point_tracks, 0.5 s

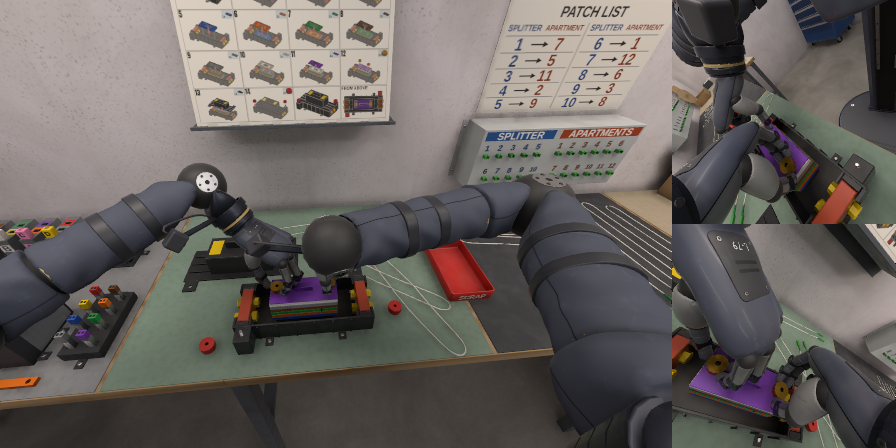R -14 113 533, -1 78 62, 8 -62 78, 22, tips 15 28 124, 24 65 125, 6 65 125, -10 40 66, -22 39 60. L -116 117 527, 0 78 62, -97 -15 20, 22, tips 15 -29 124, 24 -66 125, 6 -65 125, -10 -40 66, -22 -39 59. Base. Head -20 39. Camera 518, 0 -78 -63
0: (327.4, 234.2, 0.458)
1: (326.6, 289.5, 0.516)
2: (328.7, 272.6, 0.549)
3: (0.015, 0.028, 0.124)
4: (0.024, 0.065, 0.125)
5: (0.006, 0.065, 0.125)
6: (-0.010, 0.040, 0.066)
7: (-0.022, 0.039, 0.060)
10: (264.9, 236.9, 0.452)
11: (265.0, 281.5, 0.531)
12: (285.0, 285.8, 0.522)
13: (0.015, -0.029, 0.124)
14: (0.024, -0.066, 0.125)
15: (0.006, -0.065, 0.125)
16: (-0.010, -0.040, 0.066)
17: (-0.022, -0.039, 0.059)
base: (0.000, 0.000, 0.000)
head: (-0.357, 0.675)

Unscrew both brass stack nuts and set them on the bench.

0: (327.0, 234.2, 0.458)
1: (329.9, 285.0, 0.524)
2: (326.6, 276.2, 0.541)
3: (0.016, 0.043, 0.120)
4: (0.022, 0.056, 0.124)
5: (0.006, 0.056, 0.123)
6: (-0.010, 0.040, 0.063)
7: (-0.021, 0.039, 0.057)
10: (265.3, 237.3, 0.451)
11: (269.2, 284.3, 0.525)
12: (280.8, 283.1, 0.528)
13: (0.017, -0.048, 0.119)
14: (0.022, -0.057, 0.123)
15: (0.005, -0.057, 0.122)
16: (-0.010, -0.040, 0.063)
17: (-0.020, -0.039, 0.057)
